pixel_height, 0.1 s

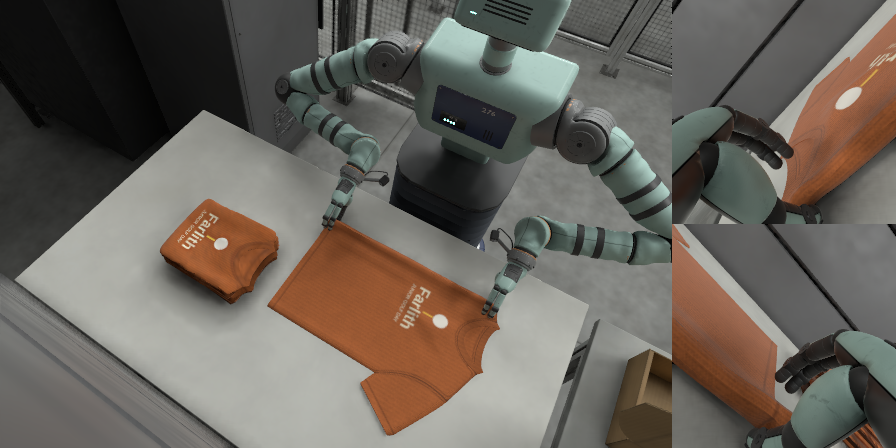R 14 1002 637, -26 87 -42, -45 -50 -74, 44, tips 13 12 104, 17 68 105, 3 68 106. L 378 1002 407, -27 87 -42, 45 50 74, 44, tips 12 -11 104, 18 -68 105, 3 -68 105. Base. Camera 1028, 2 85 53, 100 -2 0

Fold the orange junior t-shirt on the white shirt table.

R334220026499500500503t500497500i500500500m500500500 L488304026500500500504t500504501i500499500 B500500500
